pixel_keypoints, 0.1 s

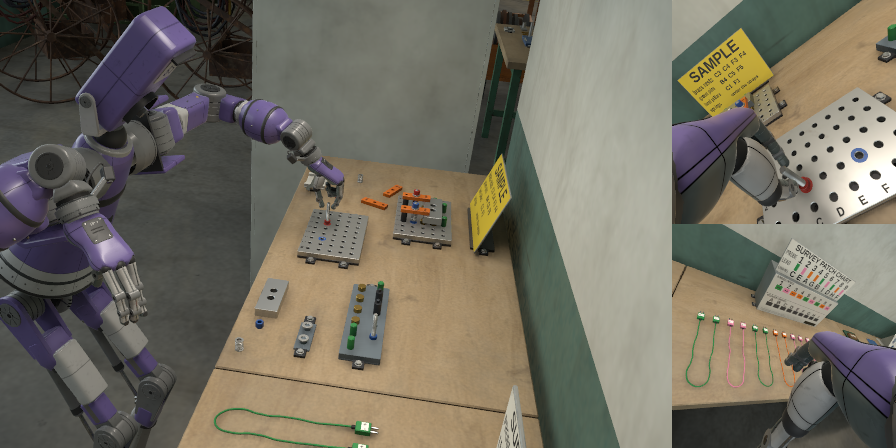R -352 115 1059, -7 87 48, 76 36 -55, 96, tips 15 -12 123, 21 106 124, 4 106 125, -13 107 122. L -23 -57 1901, -8 87 48, -99 -12 6, 8, tips 15 -30 124, 16 -63 125, 7 -43 75, -10 -40 66. Base. Camera 954, 7 -87 -48

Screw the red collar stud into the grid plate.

R275509500t500500500 L494412499485469497498468503t500500500i501500500m500500500r500500499
